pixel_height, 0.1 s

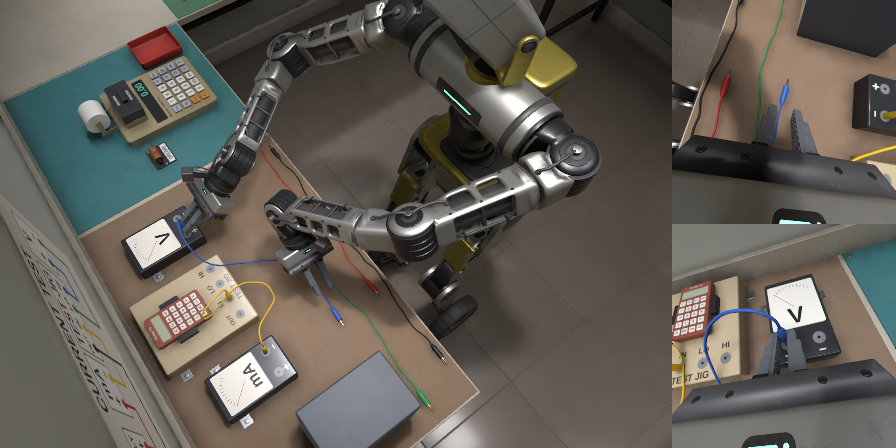R -332 1098 572, -63 64 -43, -56 0 83, 11. L -17 1111 426, 38 77 -52, -81 0 -59, 21. Base. Camera 1182, 1 89 46, 100 -1 0

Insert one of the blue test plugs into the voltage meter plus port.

R186224078500500500489 L321285071
